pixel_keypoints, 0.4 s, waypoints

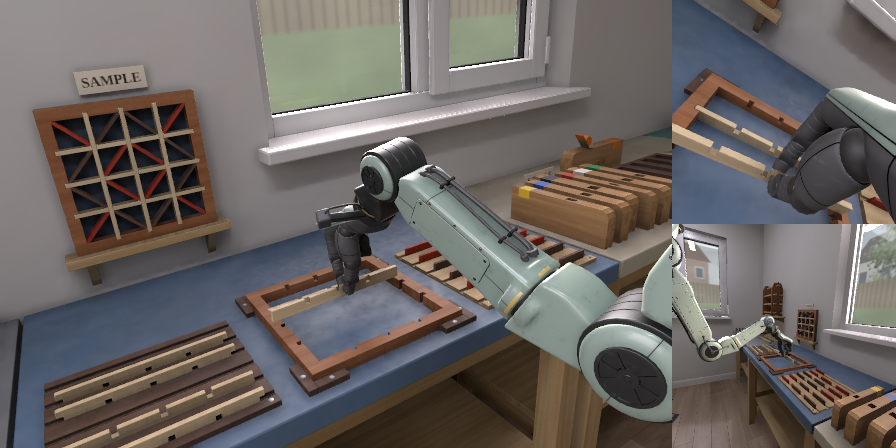R 16 98 820, 2 92 40, -38 -36 85, 0, tips 19 44 148, 22 66 150, 8 54 76, -14 51 67. Base. Camera 449, -9 -93 -37

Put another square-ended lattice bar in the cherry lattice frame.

R516490515t501513496i502486495m500499500r500499500 B500500501
